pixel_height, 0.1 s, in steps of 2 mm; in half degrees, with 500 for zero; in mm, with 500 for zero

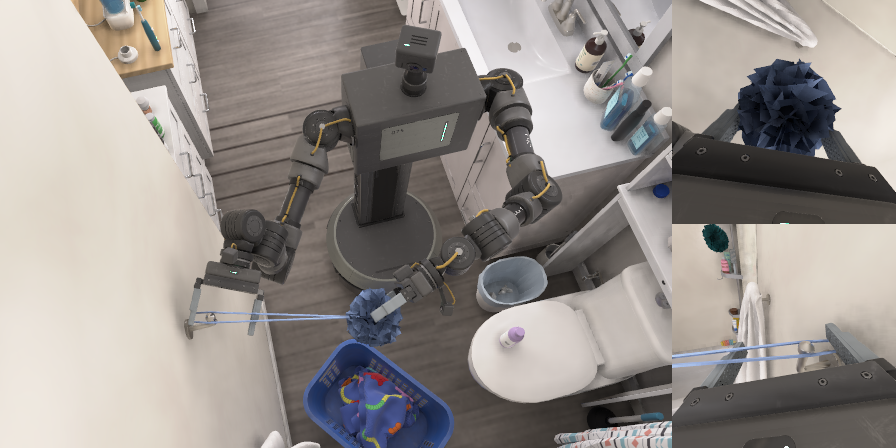R -270 1062 223, -18 17 -97, -94 -34 11, 110. L 43 1082 250, -83 11 -54, 7 -95 -30, 96. Camera 2559, -3 92 38, 100 4 0

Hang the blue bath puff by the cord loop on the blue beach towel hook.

R219328746499500500500 L371316736499500500460
